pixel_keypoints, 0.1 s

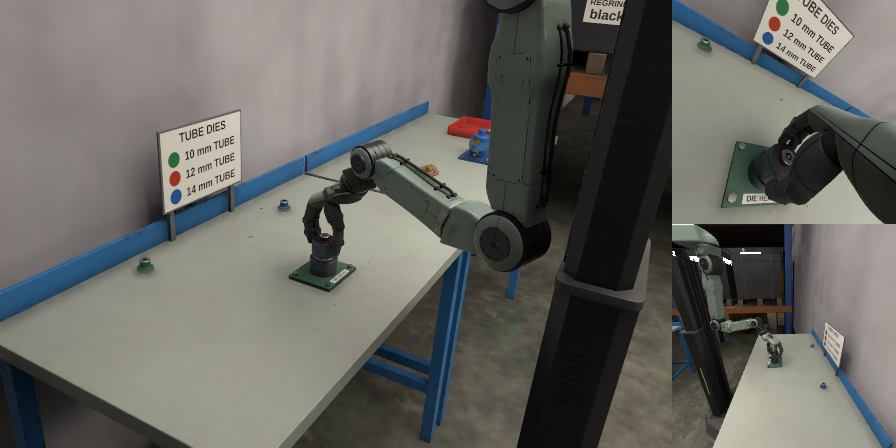R -25 41 1371, -4 91 40, -58 -35 73, 62, tips 20 16 149, 31 96 150, 8 97 150, -13 48 79. Camera 684, 6 -91 -41

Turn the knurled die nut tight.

R490453500499533506476517494t500500500i500500500m500500500r500500500
